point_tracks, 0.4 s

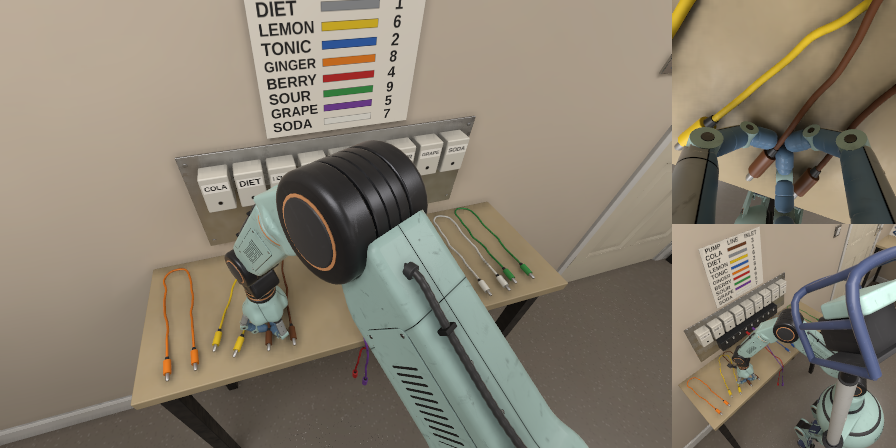R -152 247 745, 0 72 69, 97 -18 19, 8, tips 0 -16 133, 8 5 133, -8 5 133. Base. Camera 1515, 0 -72 -69
0: (262.9, 298.9, 0.662)
1: (265.1, 328.4, 0.742)
2: (276.7, 325.6, 0.747)
3: (0.000, -0.016, 0.133)
4: (0.008, 0.005, 0.133)
5: (-0.008, 0.005, 0.133)
base: (0.000, 0.000, 0.000)

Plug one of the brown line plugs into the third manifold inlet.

0: (262.9, 299.1, 0.662)
1: (266.7, 328.1, 0.743)
2: (275.1, 326.1, 0.747)
4: (0.002, 0.001, 0.132)
5: (-0.002, 0.002, 0.133)
